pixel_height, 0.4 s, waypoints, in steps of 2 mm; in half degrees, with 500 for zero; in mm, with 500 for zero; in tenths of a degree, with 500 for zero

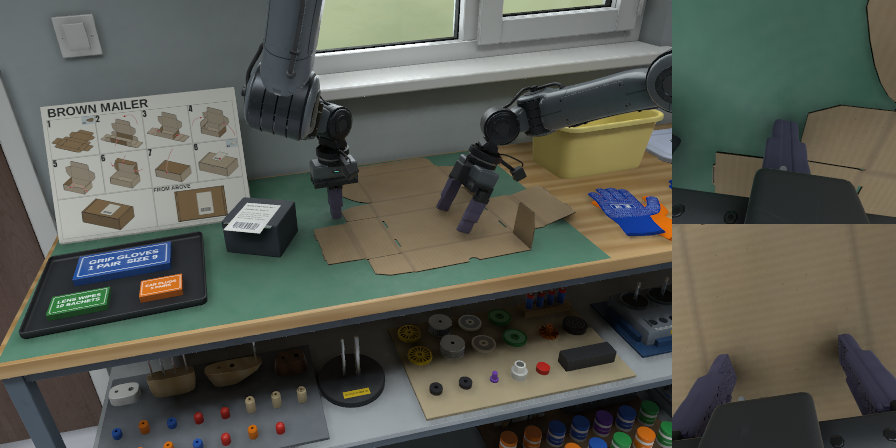R 222 556 999, -41 91 -10, -24 0 97, 94. L -32 558 1048, -1 100 -1, 97 1 24, 0. Base. Camera 1376, -3 49 87, 100 6 0

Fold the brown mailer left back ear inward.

R453216408500500500499 L337212407500500500501 B500500500
